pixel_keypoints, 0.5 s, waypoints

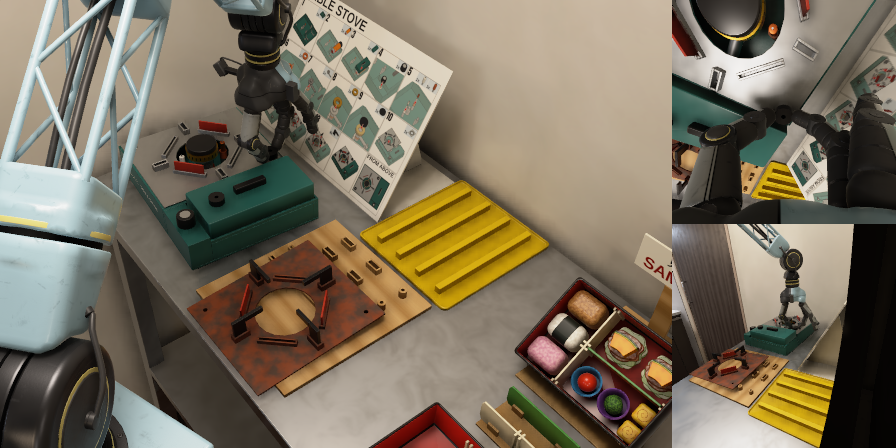R -121 -143 1435, 1 73 68, 54 -58 62, 21, tips 0 -24 176, 30 103 173, 0 21 177, -30 95 176. Camera 969, 1 -74 -68

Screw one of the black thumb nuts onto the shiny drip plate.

R429301501430389504438378498t500507498i500504498m500490496r500500500
